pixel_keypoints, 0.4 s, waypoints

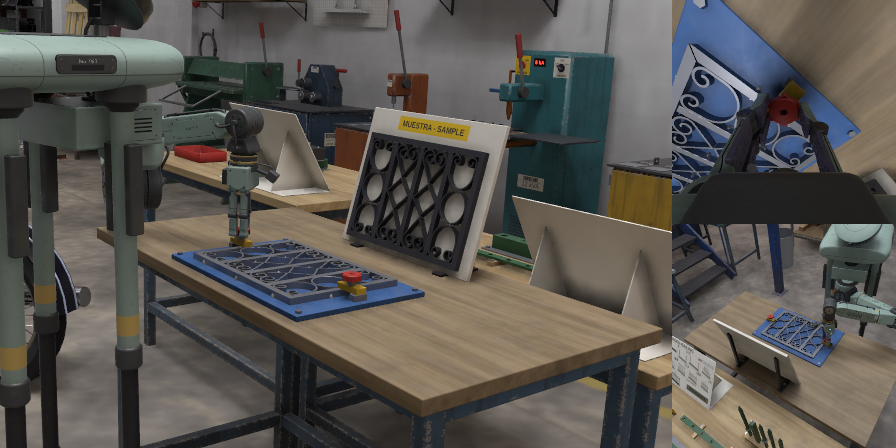R -221 6 2005, -4 97 22, 23 -20 95, 37. Base. Camera 1359, 4 -98 -22

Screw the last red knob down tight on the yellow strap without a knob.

R407428500403507496409498502 B500500500
